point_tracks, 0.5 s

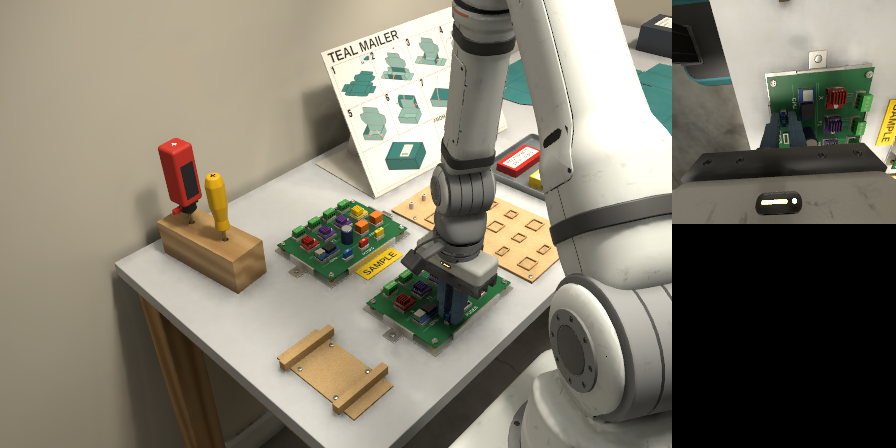R 174 132 967, 4 81 59, -70 -40 59, 12. Base. Camera 715, -4 -81 -59
0: (456.0, 248.2, 0.896)
1: (458.7, 315.4, 0.958)
2: (441.8, 305.3, 0.977)
base: (0.000, 0.000, 0.000)

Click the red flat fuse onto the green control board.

0: (461.5, 228.0, 0.883)
1: (464.8, 297.9, 0.943)
2: (445.9, 287.1, 0.964)
